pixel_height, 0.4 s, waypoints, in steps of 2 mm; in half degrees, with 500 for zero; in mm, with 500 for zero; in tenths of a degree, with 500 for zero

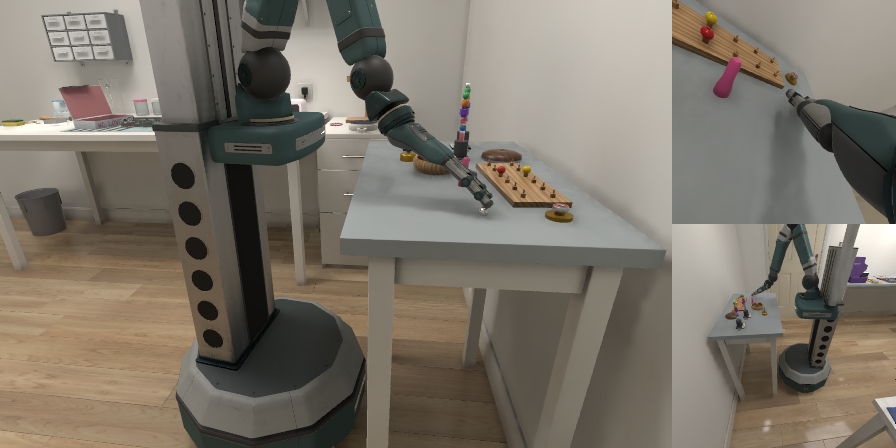R 160 235 647, 3 100 -3, 73 -4 -69, 30, tips 56 104 74, 27 144 97, 5 155 101. Base. Camera 1033, -1 39 92, 100 3 0

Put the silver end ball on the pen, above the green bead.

R430199399500498500499t500500500i500499500m499499501 B500500500
